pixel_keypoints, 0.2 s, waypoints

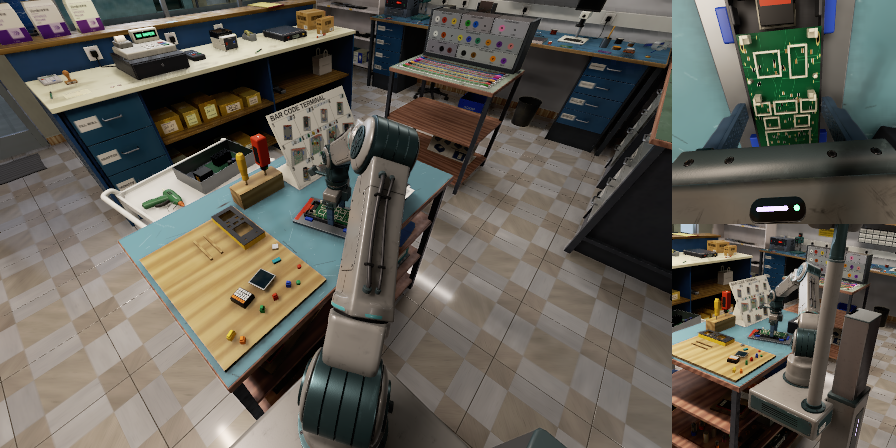R 2 -38 978, 0 71 70, 41 -65 65, 83. Base. Camera 704, 0 -71 -70

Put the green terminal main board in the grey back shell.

R500440502492497498506468505 B500500500
